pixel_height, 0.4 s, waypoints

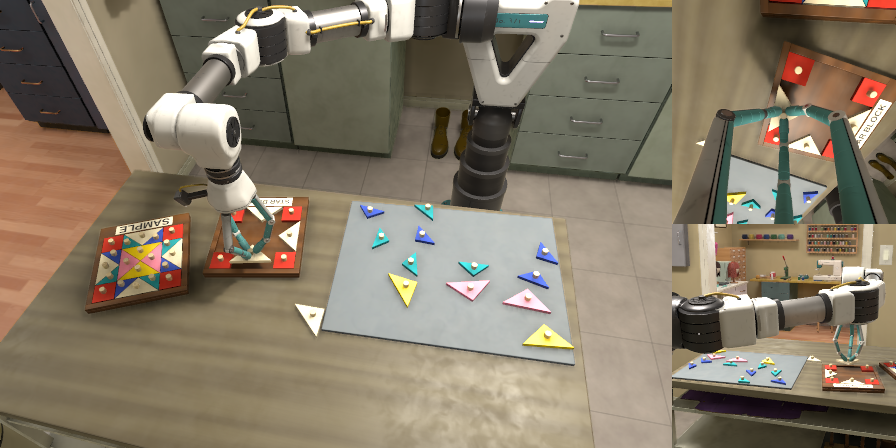R -220 704 587, 0 100 0, 28 0 96, 7, tips 0 -10 198, 8 4 198, -9 5 198. Base. Camera 758, -5 73 68, 100 7 0

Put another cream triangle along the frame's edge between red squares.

R247250053500503500493t500505498i493497497m507495497 B500500500
